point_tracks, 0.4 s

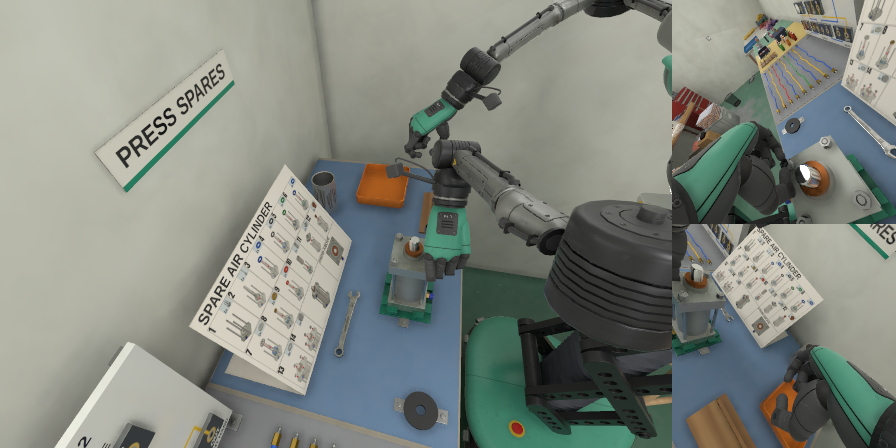R 222 -167 797, 10 67 73, -98 20 -4, 8, tips 17 30 106, 18 64 108, 6 44 74, -10 40 66, -21 39 60. L 186 87 630, 10 66 74, 22 -74 63, 2, tips 17 -34 107, 18 -60 108, 6 -43 74, -10 -40 66, -21 -39 60. Base. Camera 729, -10 -67 -74
0: (429.4, 111.1, 0.709)
1: (429.4, 154.8, 0.797)
2: (418.4, 156.9, 0.796)
3: (0.017, 0.030, 0.106)
4: (0.018, 0.064, 0.108)
5: (0.006, 0.044, 0.074)
6: (-0.010, 0.040, 0.066)
7: (-0.021, 0.039, 0.060)
10: (438.3, 227.4, 0.541)
11: (429.7, 262.4, 0.637)
12: (429.4, 271.9, 0.623)
13: (0.017, -0.034, 0.107)
14: (0.018, -0.060, 0.108)
15: (0.006, -0.043, 0.074)
16: (-0.010, -0.040, 0.066)
17: (-0.021, -0.039, 0.060)
base: (0.000, 0.000, 0.000)

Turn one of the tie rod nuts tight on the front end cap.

0: (429.3, 111.1, 0.708)
1: (429.3, 154.8, 0.797)
2: (418.4, 156.9, 0.796)
3: (0.017, 0.031, 0.106)
4: (0.017, 0.063, 0.108)
5: (0.006, 0.043, 0.073)
7: (-0.021, 0.039, 0.059)
10: (438.0, 228.0, 0.541)
11: (430.7, 263.5, 0.636)
12: (428.1, 271.7, 0.624)
13: (0.019, -0.041, 0.102)
14: (0.020, -0.052, 0.103)
15: (0.006, -0.043, 0.071)
16: (-0.010, -0.040, 0.063)
17: (-0.020, -0.039, 0.057)
